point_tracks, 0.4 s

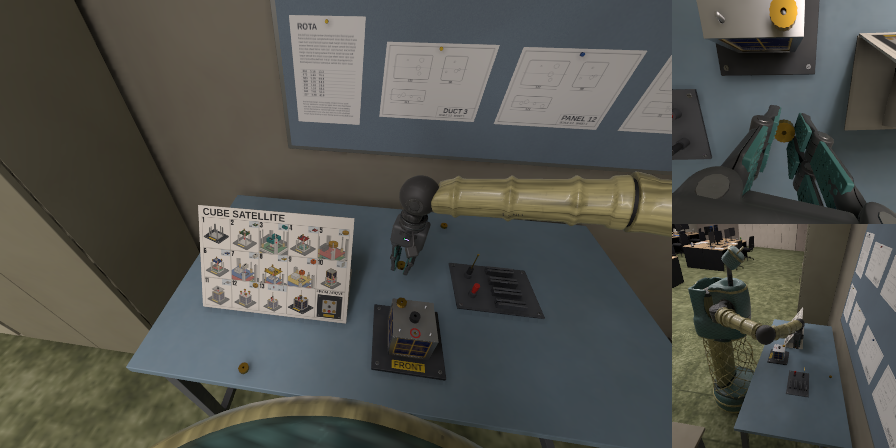R 181 105 776, 0 72 69, -90 -30 31, 20. Base. Camera 748, 0 -73 -68
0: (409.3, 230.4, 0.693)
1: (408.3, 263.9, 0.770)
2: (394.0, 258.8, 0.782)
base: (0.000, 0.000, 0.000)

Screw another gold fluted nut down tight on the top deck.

0: (412.1, 255.6, 0.607)
1: (409.5, 288.2, 0.688)
2: (396.4, 287.9, 0.688)
